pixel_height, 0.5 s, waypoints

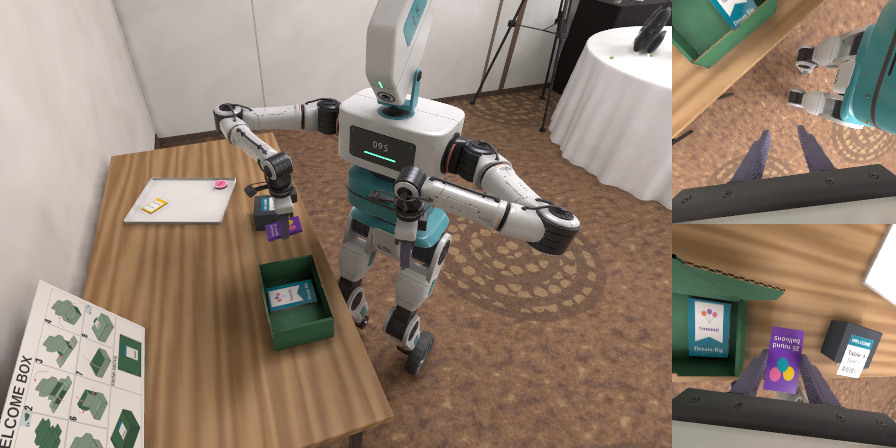R -167 812 940, -6 98 19, -25 -19 95, 56. L 187 752 758, 10 98 14, 24 -16 96, 50. Base. Camera 953, 0 65 76, 100 0 0

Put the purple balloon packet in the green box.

R290278124479496512482 L405253201500500500500 B500500500
